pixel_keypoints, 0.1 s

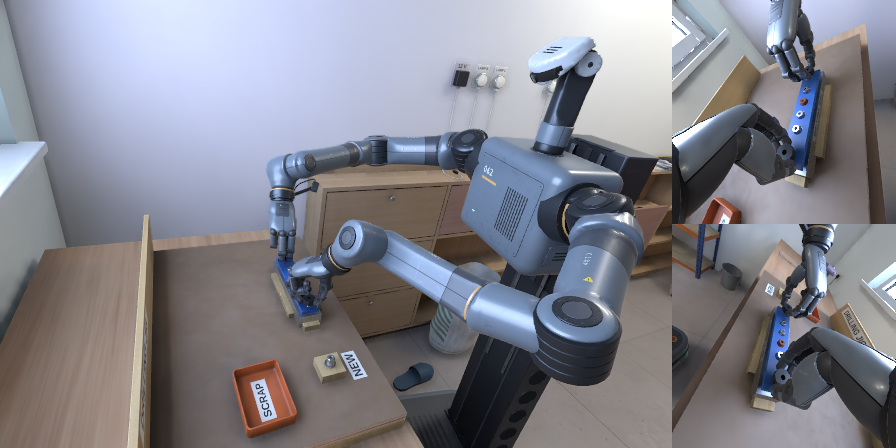R -133 76 980, -12 88 45, 12 47 -88, 20, tips 17 28 123, 25 65 125, 6 65 124, -13 42 57. L -58 165 829, -10 88 47, 89 29 -35, 20, tips 16 -29 124, 25 -66 125, 6 -65 124, -13 -42 57. Base. Camera 637, 12 -88 -46

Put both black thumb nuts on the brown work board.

R452480498447536489451544507t500510498i499493498m500496499r500500500 L476540501478608510466607491t502490498i500505499m500504498r500500500
